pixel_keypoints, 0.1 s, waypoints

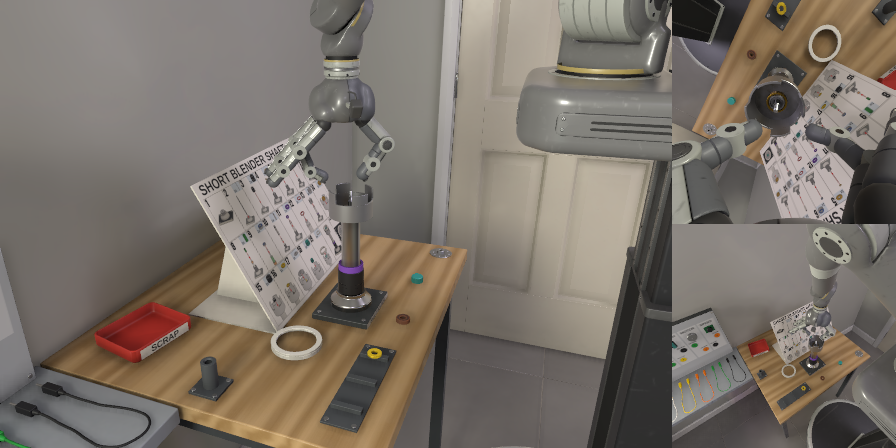R 12 -83 957, 1 93 37, -98 8 -16, 51, tips 0 -38 161, 30 125 157, 0 36 163, -30 125 157. Base. Camera 1326, -1 -93 -38

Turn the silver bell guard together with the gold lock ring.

R513334492523428512503441473t500501500i500500500m500497497r500501500 B500500500
